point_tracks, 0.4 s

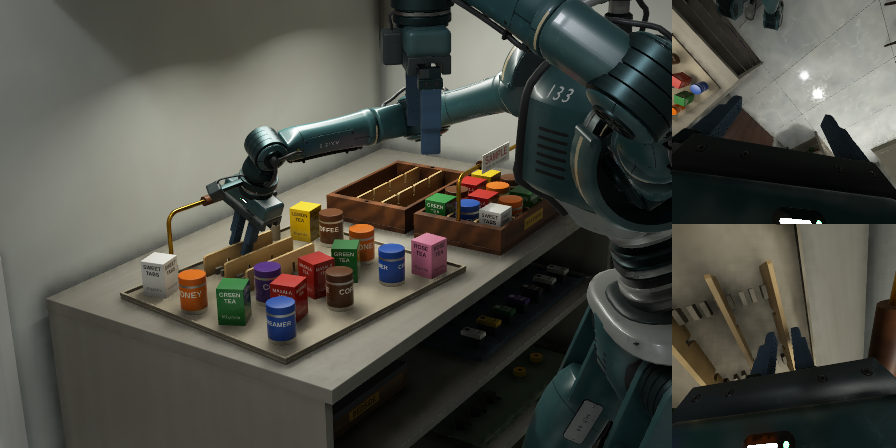R -172 35 2036, -25 79 56, -70 -55 45, 21. L 98 -108 1269, 3 94 35, 7 34 -94, 110. Base. Camera 776, -3 -94 -35
0: (254.2, 189.4, 1.969)
1: (247.8, 248.8, 2.027)
2: (232.8, 236.2, 2.046)
10: (421.2, 21.5, 1.228)
11: (430.2, 143.2, 1.208)
12: (414.1, 113.0, 1.330)
base: (0.000, 0.000, 0.000)

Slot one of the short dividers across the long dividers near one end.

0: (254.3, 189.4, 1.969)
1: (245.2, 246.7, 2.030)
2: (235.4, 238.4, 2.042)
10: (421.2, 21.5, 1.228)
11: (430.3, 143.2, 1.208)
12: (414.1, 113.0, 1.330)
